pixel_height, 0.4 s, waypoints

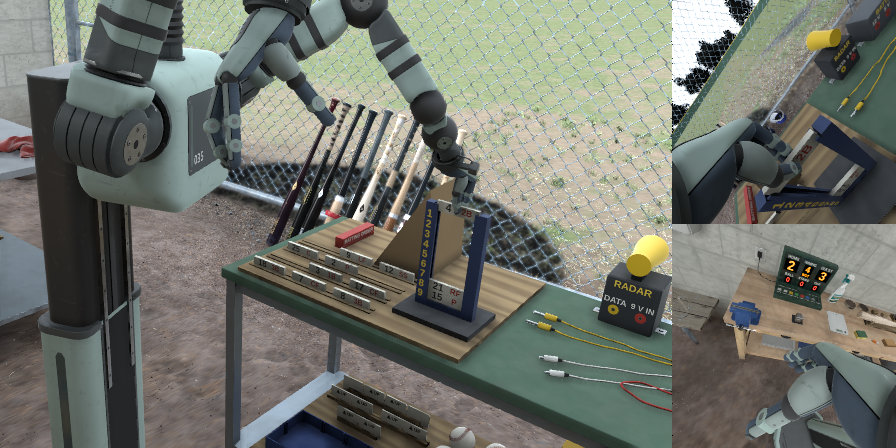R -41 165 627, 44 88 -18, -84 33 -43, 81, tips 13 -10 103, 18 89 104, 3 90 105, -11 90 102. L 297 493 1376, 1 100 -1, -66 0 -76, 4, tips 12 -29 104, 17 -45 106, 3 -45 105, -10 -44 102. Base. Camera 766, 2 37 93, 100 -7 0

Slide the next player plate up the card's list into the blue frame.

L458214258500500500496t502473488i499520490m501505497r500504498 B500500499
